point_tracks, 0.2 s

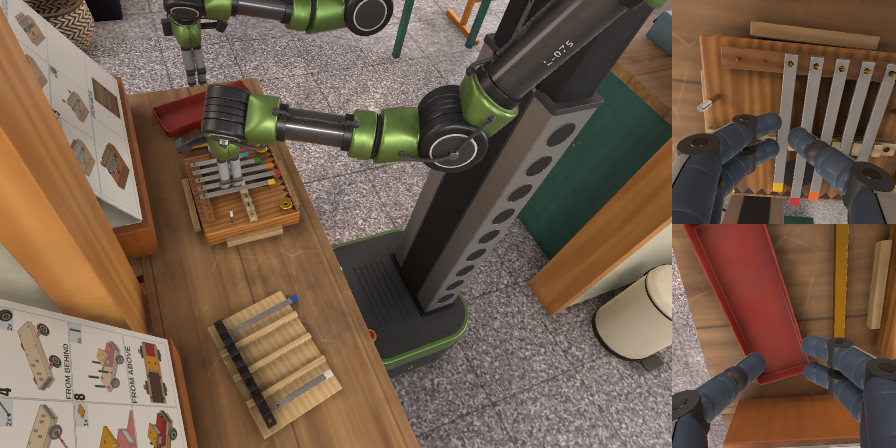R -323 -342 1018, -11 58 81, 37 78 -50, 28, tips 0 -23 145, 12 22 147, -12 22 147. L -221 -96 911, -12 58 81, -37 -78 50, 5, tips 0 12 146, 12 -11 147, -12 -10 146. Base. Camera 808, 12 -58 -81
0: (184.4, 22.9, 0.921)
1: (190.6, 66.0, 1.030)
2: (195.1, 79.0, 1.006)
3: (0.000, -0.023, 0.145)
4: (0.012, 0.022, 0.147)
5: (-0.012, 0.022, 0.147)
10: (221.3, 131.9, 0.814)
11: (224.8, 171.2, 0.917)
12: (227.9, 180.2, 0.904)
13: (0.000, 0.012, 0.146)
14: (0.012, -0.011, 0.147)
15: (-0.012, -0.010, 0.146)
base: (0.000, 0.000, 0.000)

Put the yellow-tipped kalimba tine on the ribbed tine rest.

0: (184.4, 22.9, 0.921)
1: (190.6, 66.0, 1.030)
2: (195.2, 79.0, 1.006)
5: (-0.012, 0.023, 0.146)
10: (221.9, 136.7, 0.823)
11: (225.3, 174.9, 0.927)
12: (228.5, 184.1, 0.914)
15: (-0.012, -0.011, 0.147)
